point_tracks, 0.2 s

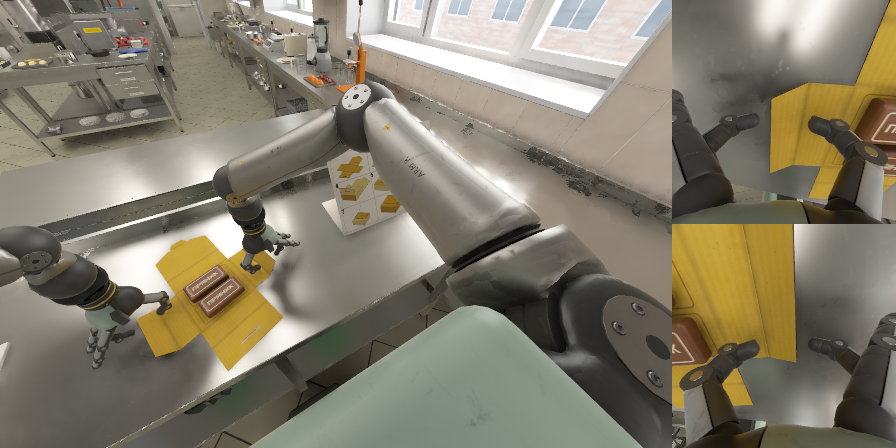R -209 113 688, 1 68 73, 66 -55 51, 52, tips 0 -36 132, 23 102 130, 0 33 133, -23 101 130. L -473 248 561, 0 68 73, 66 -55 51, 51, tips 0 35 132, 23 -103 129, 0 -34 133, -23 -102 129. Base. Camera 604, 0 -68 -74
0: (256.9, 234.8, 0.600)
1: (257.3, 267.5, 0.670)
2: (276.3, 252.7, 0.706)
3: (0.000, -0.036, 0.132)
4: (0.023, 0.102, 0.130)
5: (0.000, 0.033, 0.133)
6: (-0.023, 0.101, 0.130)
10: (111.4, 301.8, 0.473)
11: (161.3, 311.3, 0.580)
12: (130.2, 333.4, 0.543)
13: (0.000, 0.035, 0.132)
14: (0.023, -0.103, 0.129)
15: (0.000, -0.034, 0.133)
16: (-0.023, -0.102, 0.129)
base: (0.000, 0.000, 0.000)

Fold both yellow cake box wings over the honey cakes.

0: (258.2, 237.7, 0.609)
1: (258.5, 269.6, 0.679)
2: (277.1, 255.0, 0.715)
3: (0.000, -0.035, 0.131)
4: (0.023, 0.104, 0.128)
6: (-0.023, 0.104, 0.129)
10: (115.9, 304.1, 0.483)
11: (164.2, 313.0, 0.590)
12: (133.8, 334.8, 0.553)
13: (0.000, 0.035, 0.131)
14: (0.023, -0.103, 0.128)
15: (0.000, -0.034, 0.132)
16: (-0.023, -0.103, 0.129)
